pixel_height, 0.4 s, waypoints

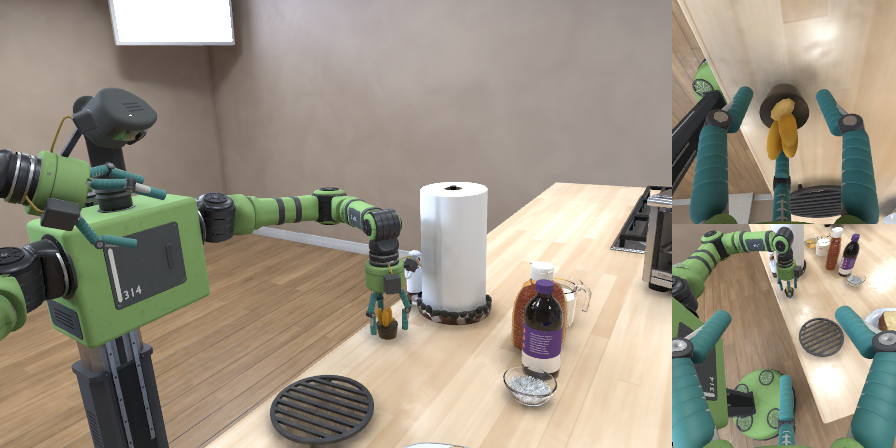R -285 150 676, 70 42 57, 71 -37 -60, 102. L 77 515 964, -1 100 0, 95 0 -31, 69. Camera 545, -2 28 96, 100 7 0

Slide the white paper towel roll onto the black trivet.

R146206395500500500501 L382294098500501498500
